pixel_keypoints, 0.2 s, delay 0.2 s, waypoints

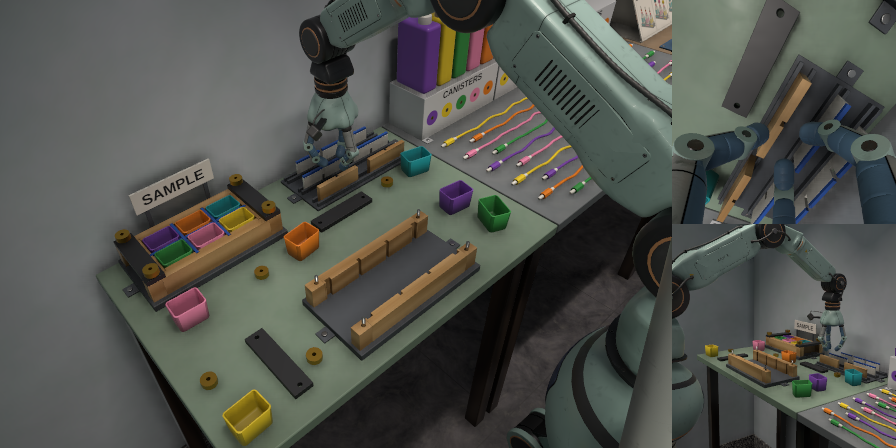R -1 -130 1081, 5 74 67, -63 -50 59, 30, tips 0 -23 146, 20 12 146, -20 12 146. Base. Camera 1496, -5 -74 -67

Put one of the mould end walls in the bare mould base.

R495332509508419507490401510t500500500i500500500m500500500 B500500500
